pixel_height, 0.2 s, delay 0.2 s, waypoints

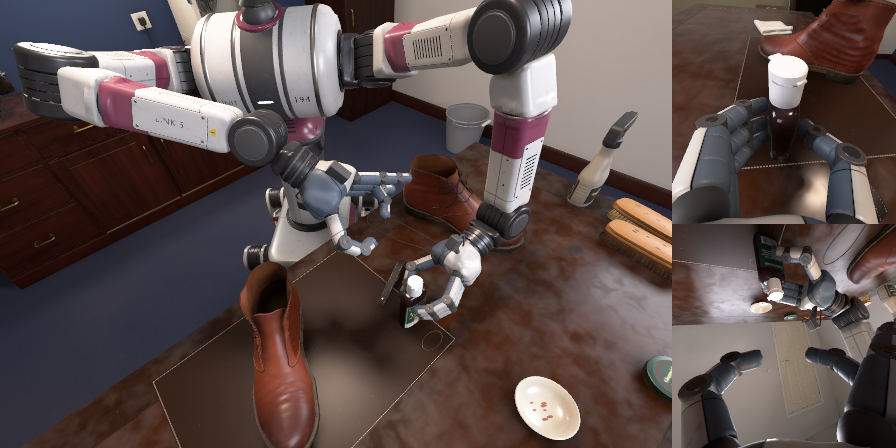R 37 386 362, 73 63 -27, 43 -12 89, 44, tips 0 -32 129, 23 101 131, 0 30 130, -23 101 130. L 98 565 343, -77 42 -49, -54 0 84, 31, tips 0 23 144, 23 -25 147, 0 -25 147, -23 -25 147. Camera 631, -7 71 70, 100 9 0

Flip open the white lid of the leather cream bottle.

R393246216494489495501t500500500i500502499m500501500r500502499 L414299066500500500496t500503501i500508500m500507500r500507500
